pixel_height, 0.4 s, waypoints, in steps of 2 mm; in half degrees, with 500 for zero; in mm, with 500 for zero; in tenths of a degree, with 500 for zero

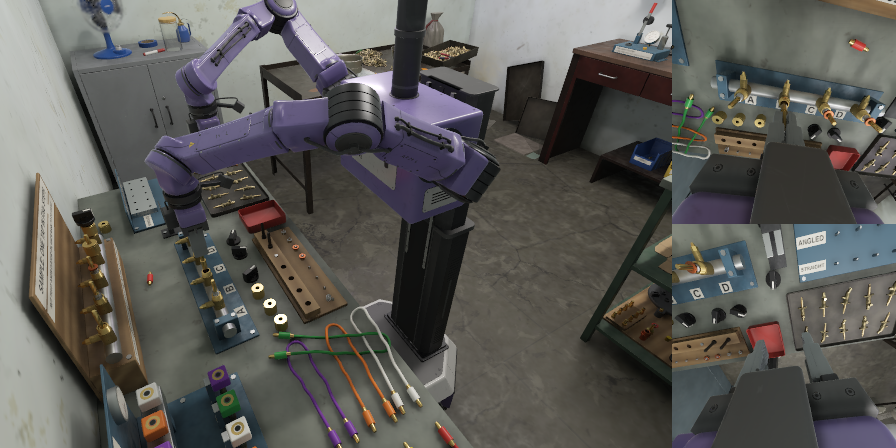R -332 514 964, 0 100 0, -49 0 87, 50. L -295 558 648, 1 100 0, -49 0 87, 6. Base. Camera 1548, -1 61 79, 100 1 0

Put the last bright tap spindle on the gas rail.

R213158517500500500500 L200251490500500500494 B500500500
